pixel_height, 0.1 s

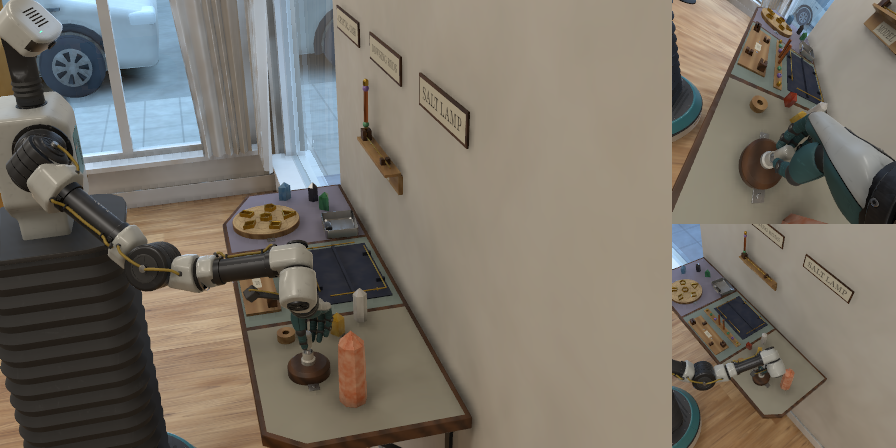R -108 963 1374, -1 100 0, 15 0 99, 13, tips 15 34 123, 22 61 125, 4 62 124, -13 58 122, -28 60 109. Base. Camera 1049, -2 44 90, 100 4 0

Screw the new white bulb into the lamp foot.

R306339087499519499487t503525490i499483493m500493497r500500500l501499500 B500500500
